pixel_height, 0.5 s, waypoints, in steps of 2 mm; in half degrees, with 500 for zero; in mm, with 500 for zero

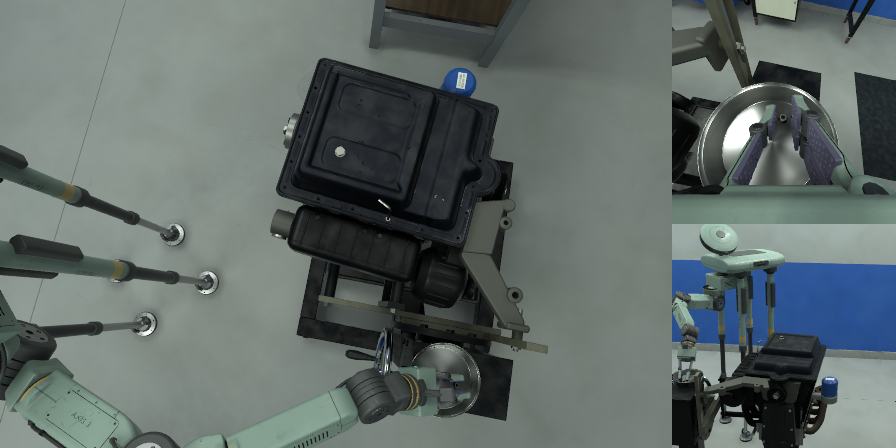R 245 970 -174, 77 64 -5, 0 -8 -100, 18. Camera 1885, 0 99 17, 100 0 0

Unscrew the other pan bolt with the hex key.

R454387486501496499500
